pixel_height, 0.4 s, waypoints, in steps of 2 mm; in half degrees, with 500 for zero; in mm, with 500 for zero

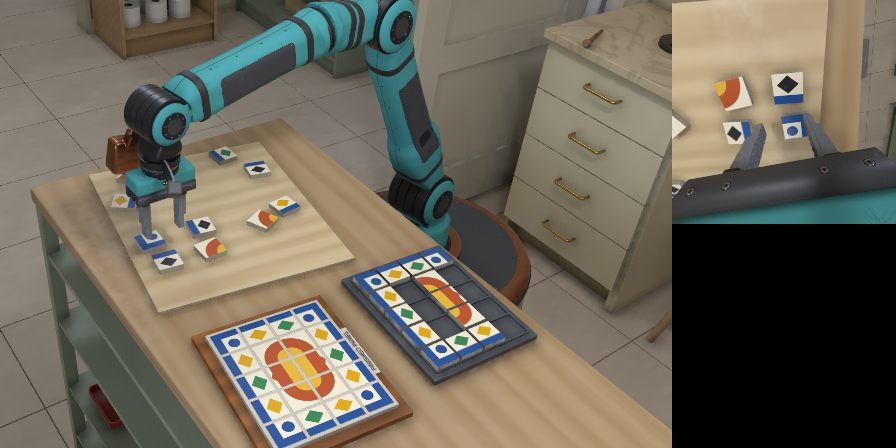R -229 901 1163, 1 100 0, -79 0 -62, 53. Camera 1824, 5 60 80, 100 -9 0

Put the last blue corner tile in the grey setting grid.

R148226455500509500500
